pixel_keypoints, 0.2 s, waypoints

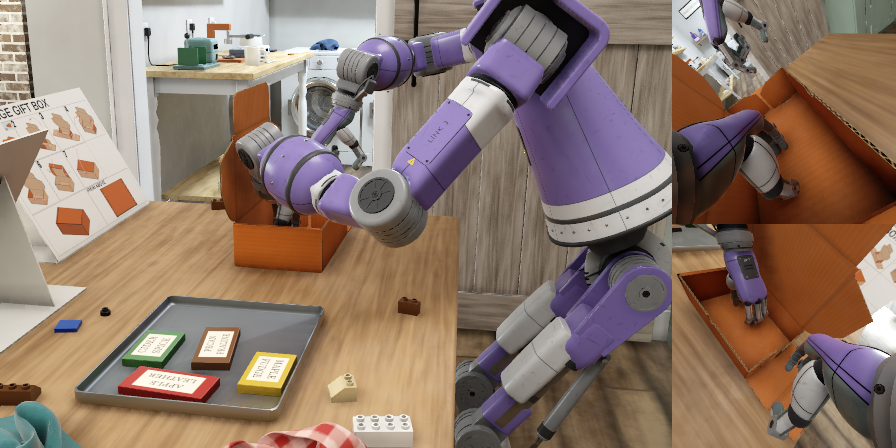R 11 -103 1597, 31 91 26, -93 35 -8, 36, tips 16 13 112, 15 85 121, 6 43 74, -10 40 66. L -94 37 1446, -2 97 24, -20 23 -95, 47, tips 15 -15 124, 21 -78 125, 4 -78 125, -12 -78 121. Base. Camera 1248, 1 -96 -29

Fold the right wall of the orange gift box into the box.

R486345508512422511490434507t499503496i501494491m500500500r500499500 L451441502445542498455528502t500500500i501497501m500499500r500500500
